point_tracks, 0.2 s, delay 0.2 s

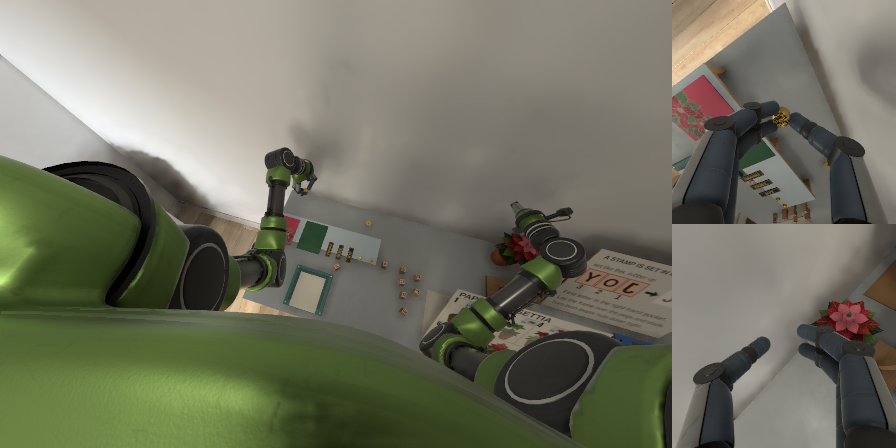R 599 -21 720, 48 -18 86, 52 85 -11, 29, tips 0 -24 146, 12 22 147, -12 23 147. L -126 -148 946, 0 43 90, 79 -55 27, 9, tips 0 13 144, 12 -13 146, -12 -13 146. Base. Camera 953, 0 -43 -90
0: (531.4, 223.1, 0.617)
1: (516.7, 209.9, 0.723)
2: (526.1, 222.8, 0.717)
3: (0.000, -0.024, 0.146)
4: (0.012, 0.022, 0.147)
5: (-0.012, 0.023, 0.147)
10: (301.5, 169.9, 0.838)
11: (308.1, 186.3, 0.950)
12: (302.4, 189.9, 0.943)
13: (0.000, 0.013, 0.144)
14: (0.012, -0.013, 0.146)
15: (-0.012, -0.013, 0.146)
base: (0.000, 0.000, 0.000)

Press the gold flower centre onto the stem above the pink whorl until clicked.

0: (532.3, 223.7, 0.617)
1: (517.4, 210.4, 0.723)
2: (526.6, 223.2, 0.717)
3: (0.000, -0.024, 0.145)
4: (0.012, 0.023, 0.147)
10: (302.1, 170.0, 0.837)
11: (307.6, 187.0, 0.948)
12: (303.7, 189.4, 0.943)
13: (0.000, 0.007, 0.142)
14: (0.012, -0.008, 0.144)
15: (-0.012, -0.008, 0.144)
base: (-0.012, -0.058, -0.004)
